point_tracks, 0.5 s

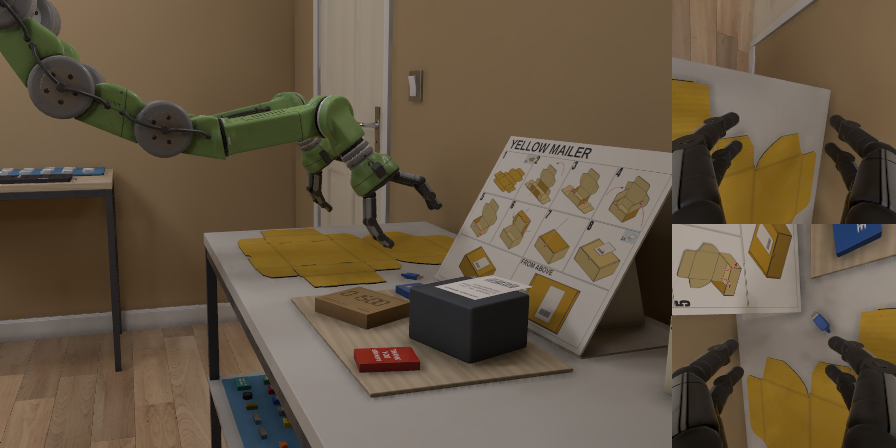R 141 -3 1344, 61 78 11, -78 62 -11, 100, tips 18 -58 147, 18 58 147, -18 58 147, -18 -58 147. L 17 -85 1745, 50 71 50, 75 -64 18, 100, tips 18 58 147, 18 -58 147, -18 -58 147, -18 58 147. Base. Camera 1123, 0 -98 -18
0: (370.5, 171.7, 1.330)
1: (432.3, 202.0, 1.350)
2: (384.4, 240.8, 1.337)
3: (0.018, -0.058, 0.147)
4: (0.018, 0.058, 0.147)
5: (-0.018, 0.058, 0.147)
6: (-0.018, -0.058, 0.147)
10: (317.0, 152.1, 1.685)
11: (359.5, 173.6, 1.755)
12: (323.5, 204.4, 1.734)
13: (0.018, 0.058, 0.147)
14: (0.018, -0.058, 0.147)
15: (-0.018, -0.058, 0.147)
16: (-0.018, 0.058, 0.147)
base: (0.000, 0.000, 0.000)

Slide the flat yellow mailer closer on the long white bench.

0: (368.6, 185.5, 1.333)
1: (430.6, 214.6, 1.354)
2: (383.3, 254.3, 1.340)
10: (316.5, 166.3, 1.689)
11: (359.8, 186.9, 1.756)
12: (322.9, 217.2, 1.743)
14: (0.018, -0.058, 0.146)
15: (-0.018, -0.058, 0.146)
16: (-0.018, 0.058, 0.146)
